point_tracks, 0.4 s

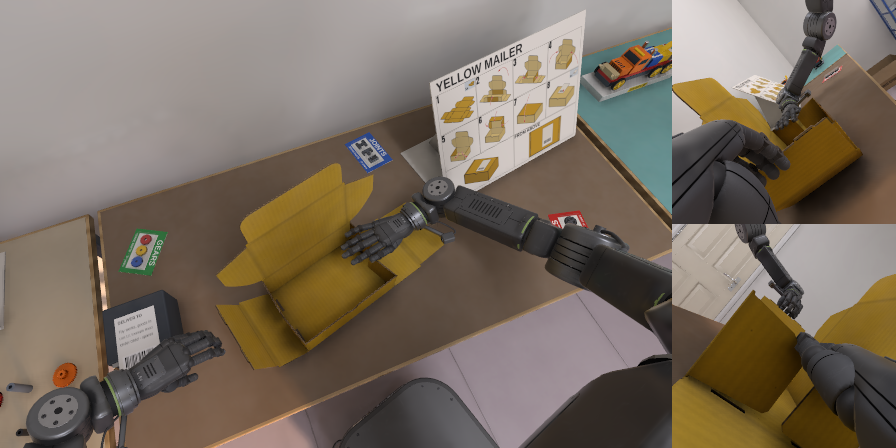R 78 78 837, -49 69 53, -71 5 -71, 21, tips 37 90 62, 22 117 86, 3 129 85, -14 123 80, -35 106 66. L -222 237 643, 37 21 91, -68 72 11, 55, tips 13 -6 104, 18 -73 105, 4 -73 105, -11 -73 102, -23 -74 92. Base. Camera 793, -3 -46 -89
0: (402.0, 220.4, 0.773)
1: (376.2, 257.1, 0.851)
2: (364.4, 259.2, 0.822)
3: (0.037, 0.090, 0.062)
4: (0.022, 0.117, 0.086)
5: (0.003, 0.129, 0.085)
6: (-0.014, 0.123, 0.080)
7: (-0.035, 0.106, 0.066)
10: (146.4, 373.2, 0.534)
11: (190.2, 377.6, 0.647)
12: (218.6, 347.7, 0.639)
13: (0.013, -0.006, 0.104)
14: (0.018, -0.073, 0.105)
15: (0.004, -0.073, 0.105)
16: (-0.011, -0.073, 0.102)
17: (-0.023, -0.074, 0.092)
base: (0.000, 0.000, 0.000)

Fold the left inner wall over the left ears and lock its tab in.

0: (402.6, 223.1, 0.777)
1: (376.4, 257.8, 0.859)
2: (363.9, 260.5, 0.827)
3: (0.042, 0.086, 0.065)
4: (0.022, 0.120, 0.081)
6: (-0.015, 0.121, 0.082)
7: (-0.034, 0.103, 0.070)
10: (146.6, 373.3, 0.534)
11: (190.4, 377.6, 0.647)
12: (218.7, 347.9, 0.639)
13: (0.013, -0.005, 0.104)
14: (0.018, -0.072, 0.105)
15: (0.004, -0.072, 0.105)
16: (-0.010, -0.073, 0.103)
